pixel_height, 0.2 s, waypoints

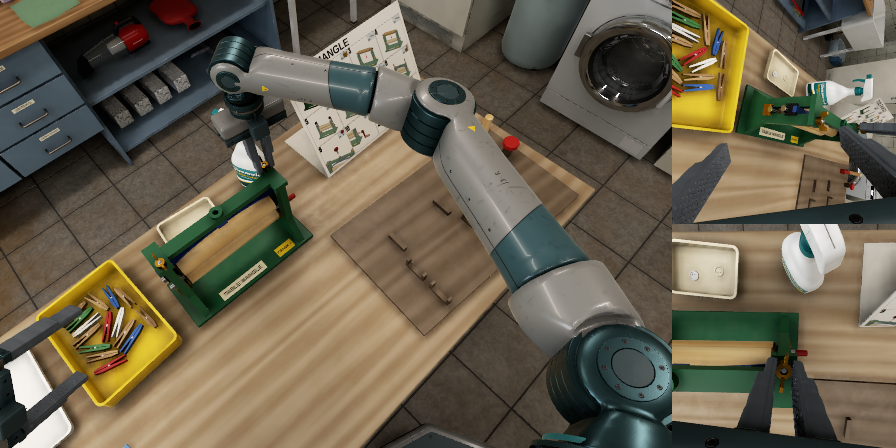R -184 736 564, 0 100 0, 82 0 57, 17. L -455 694 166, 25 62 74, 20 -79 58, 128. Base. Camera 994, -3 87 49, 100 4 0

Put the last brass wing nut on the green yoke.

R263163256500572500483 L073347299 B500500500
